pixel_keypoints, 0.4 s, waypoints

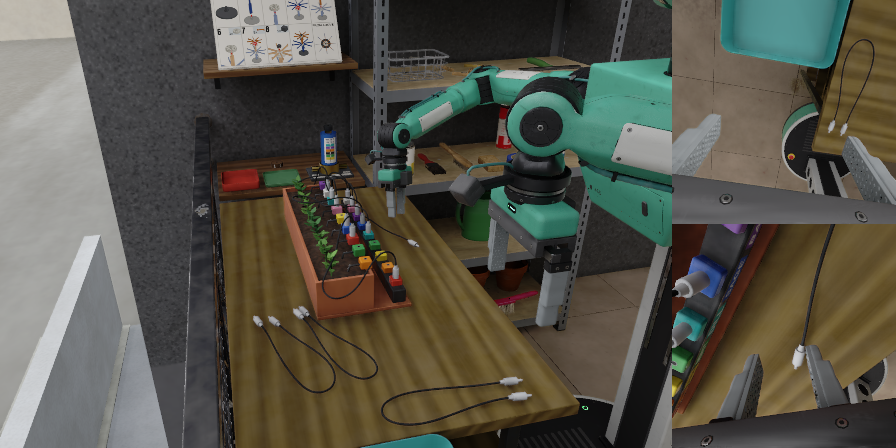R 169 -36 1529, 6 97 22, 58 -21 79, 40. L 222 75 660, 3 89 45, -20 -43 88, 110. Base. Camera 1569, -2 -89 -45

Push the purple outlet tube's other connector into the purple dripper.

R559437514565502496579494489 L695455500657551500711637500
